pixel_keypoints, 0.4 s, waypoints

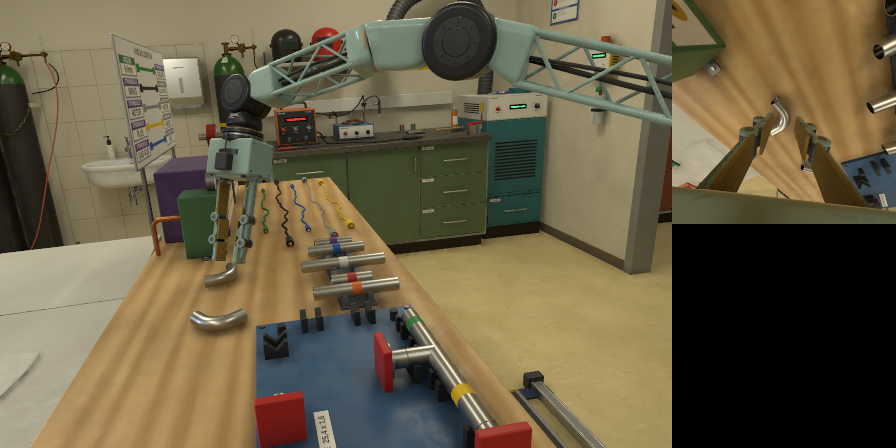R -231 59 1011, -11 99 -3, 87 8 -48, 44. Base. Camera 394, -6 -96 -29

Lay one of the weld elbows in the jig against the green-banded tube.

R398481499381560499403566499 B500500500
